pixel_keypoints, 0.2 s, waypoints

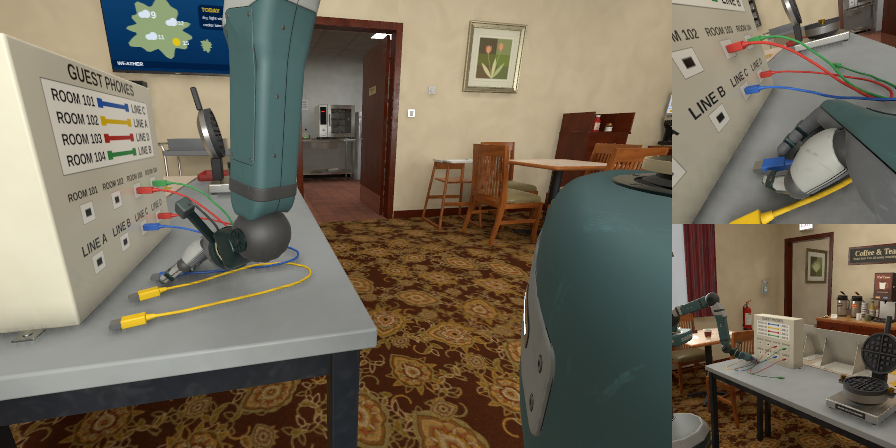R -282 83 541, -83 55 12, -5 -28 96, 13, tips 16 27 124, 15 68 125, 6 43 75. Base. Camera 1023, 0 -96 -28

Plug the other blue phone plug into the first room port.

R391513500334575506341566495t500505500i500495500m500500500 B500500500
